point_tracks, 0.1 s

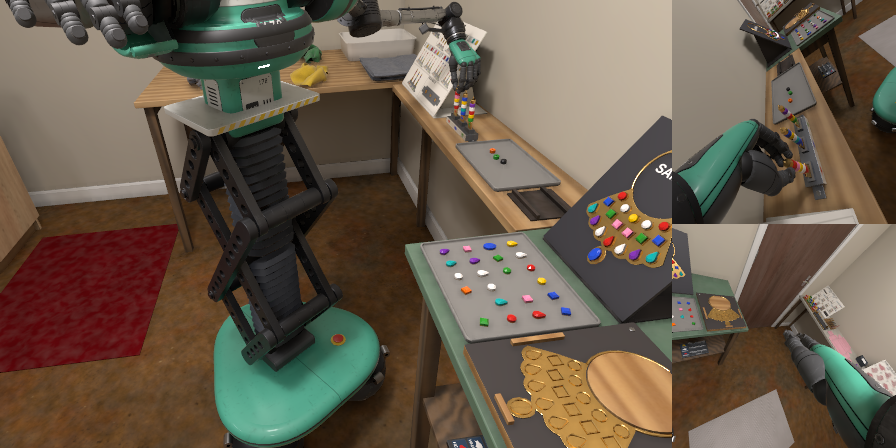R -222 -162 394, 4 83 55, 70 37 -61, 30, tips 55 104 74, 27 143 97, 5 153 102, -18 145 97, -40 123 85. L 385 -428 1380, 5 84 55, -36 -50 79, 10, tips 15 -33 124, 22 -60 126, 4 -55 125, -12 -52 122, -28 -55 109. Base. Camera 1334, -4 -84 -55
0: (29.7, -128.6, 0.328)
1: (77.6, 38.9, 0.409)
2: (97.0, 45.4, 0.378)
3: (0.055, 0.104, 0.074)
4: (0.027, 0.143, 0.097)
5: (0.005, 0.153, 0.102)
6: (-0.018, 0.145, 0.097)
7: (-0.040, 0.123, 0.085)
10: (461.8, 46.3, 1.314)
11: (454.8, 85.5, 1.392)
12: (460.3, 87.8, 1.368)
13: (0.015, -0.033, 0.124)
14: (0.022, -0.060, 0.126)
15: (0.004, -0.055, 0.125)
16: (-0.012, -0.052, 0.122)
17: (-0.028, -0.055, 0.109)
base: (0.000, 0.000, 0.000)

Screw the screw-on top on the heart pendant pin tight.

0: (29.4, -128.5, 0.327)
1: (77.5, 39.0, 0.409)
2: (96.8, 45.5, 0.378)
5: (0.005, 0.153, 0.101)
6: (-0.018, 0.144, 0.098)
10: (461.8, 46.4, 1.314)
11: (453.5, 85.0, 1.398)
12: (461.7, 88.5, 1.363)
13: (0.015, -0.025, 0.124)
14: (0.022, -0.069, 0.125)
15: (0.004, -0.068, 0.125)
16: (-0.012, -0.061, 0.122)
17: (-0.028, -0.068, 0.109)
